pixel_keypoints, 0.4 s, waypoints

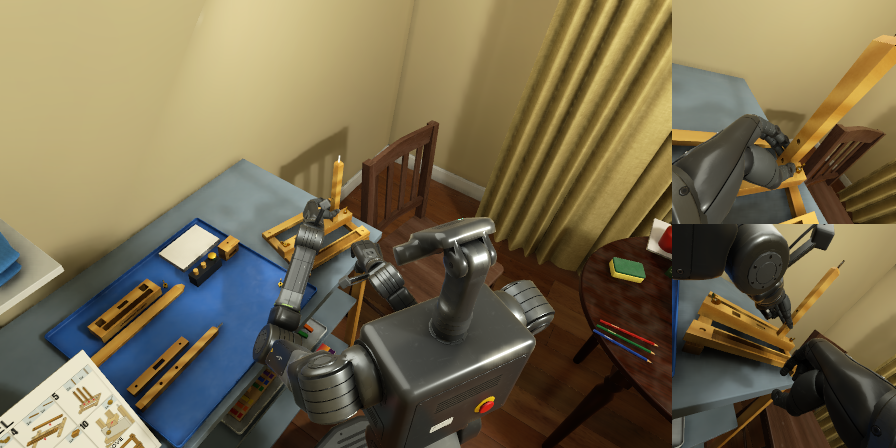R 56 110 1405, -18 33 93, -20 -93 29, 13, tips 15 28 124, 15 66 125, 6 44 75, -10 40 66, -21 39 60. L -11 -48 1492, 64 -10 76, 66 57 -49, 15, tips 15 -32 124, 23 -62 125, 6 -62 125, -10 -43 56, -22 -42 51. Base. Camera 1137, 7 -69 -72

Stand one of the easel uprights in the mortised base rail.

R527537500519564499517544501t500500500i499500500m500500500l500500500 L469480501500482499491470502t500503500i500497500m500497500r500500500l500500500 B500500500
